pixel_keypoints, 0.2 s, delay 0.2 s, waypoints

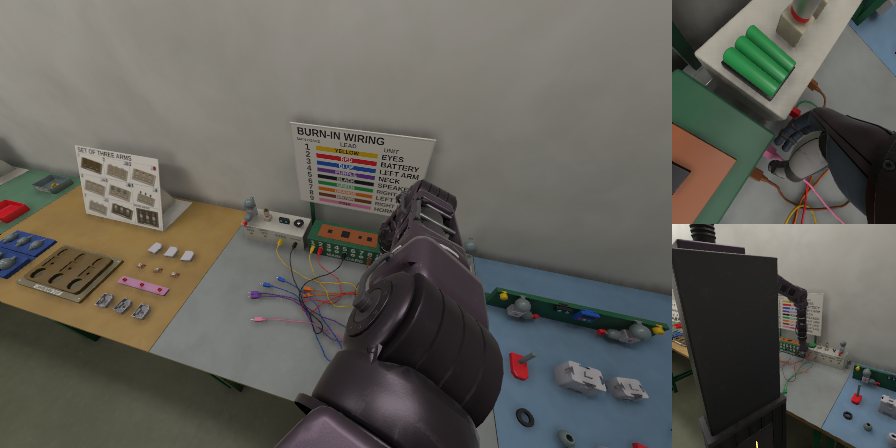R 152 147 881, -53 42 74, 77 60 21, 19, tips 12 23 105, 20 55 105, 6 55 105, -8 34 54, -19 34 48. Base. Head -60 46. Camera 793, 0 -69 -72

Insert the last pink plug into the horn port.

R572547453541557457552569460t500500500i500501500m500499500r500499501l501499502 B500500500 E501500
